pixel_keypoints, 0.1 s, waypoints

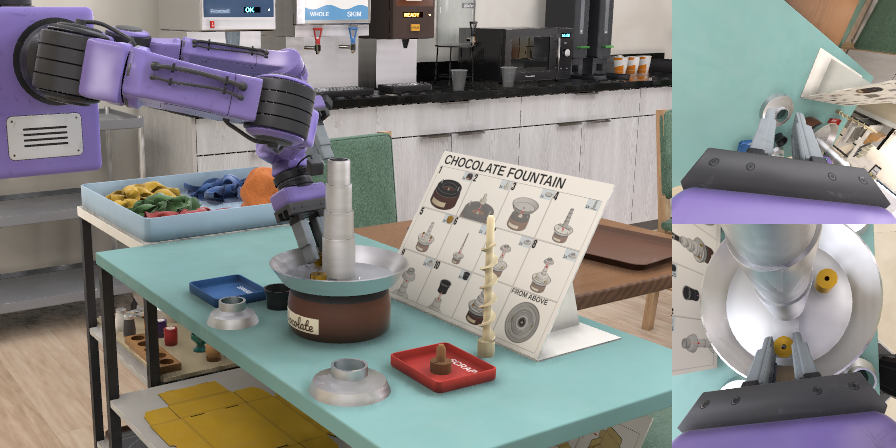R -30 52 1627, 33 93 -17, -75 14 -65, 25. L -30 -139 1949, 36 91 -20, 57 -38 -73, 26. Base. Camera 537, 0 -97 -23

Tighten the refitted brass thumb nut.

R472447509493541496473544507 L465324500491393500479407500 B500500500
